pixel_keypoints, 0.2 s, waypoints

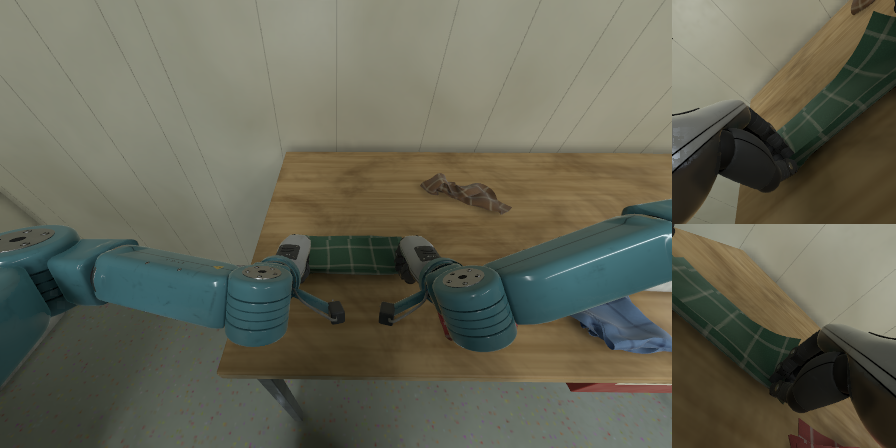R 134 95 482, 0 50 87, 1 -87 50, 0, tips 16 45 122, 22 55 125, 5 54 124. L -66 94 484, 0 51 86, -2 86 -51, 0, tips 15 -44 121, 18 -58 124, 4 -55 123. Base. Head 0 45. Camera 1228, 0 -71 -71

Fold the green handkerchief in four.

R584533496t502517492i498484493m499495497 L457531496t504478489i502519492m500506497 B500500500 E499501
